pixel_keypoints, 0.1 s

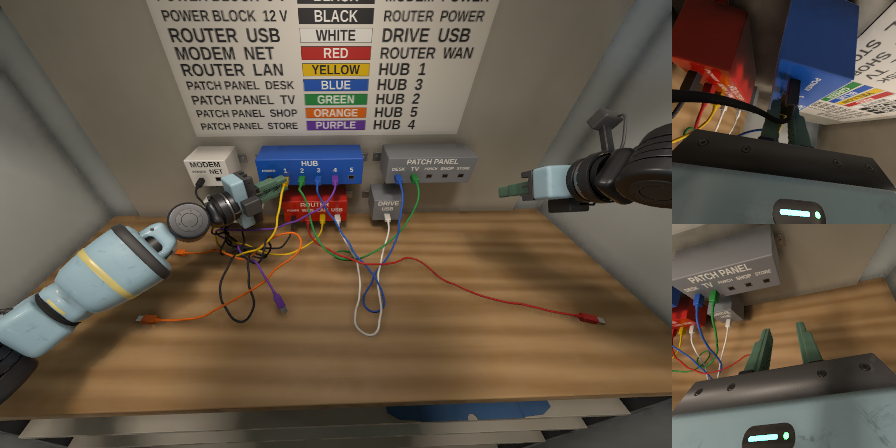R 350 -64 467, -8 -1 100, 100 -5 8, 34. L -130 -94 569, 72 -45 53, -2 -78 -63, 12. Base. Head 0 40. Camera 476, 0 -77 -64

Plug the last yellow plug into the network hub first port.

R745434504665451503691449503 L395468517442433518444444504 B500500500
